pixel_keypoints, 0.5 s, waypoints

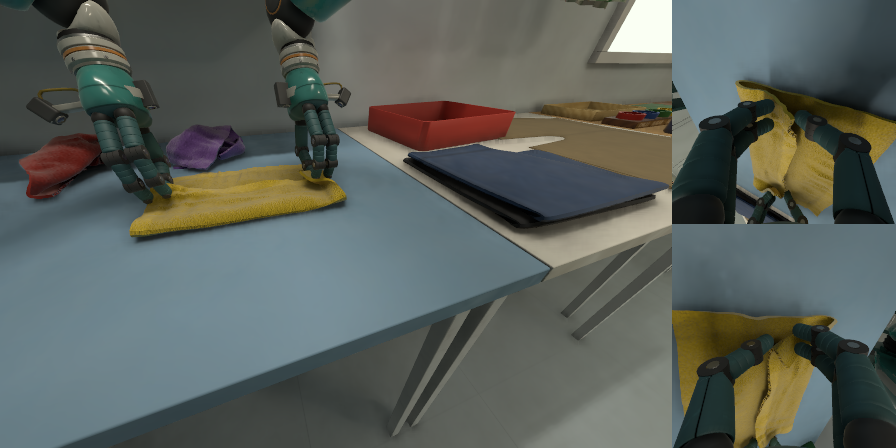R -33 -91 381, 14 97 21, 50 11 -86, 21, tips 0 -20 145, 12 17 146, -12 19 146. L -251 -51 318, 27 93 25, -30 -17 94, 21, tips 0 20 145, 12 -18 147, -12 -18 147. Base. Head -20 35. Camera 176, 0 -81 -58

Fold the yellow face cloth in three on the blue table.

R470297494472413534486412501t500492500i500509500m500509500 L276300486331435537316441499t500507500i500492500m500491500 B500500500
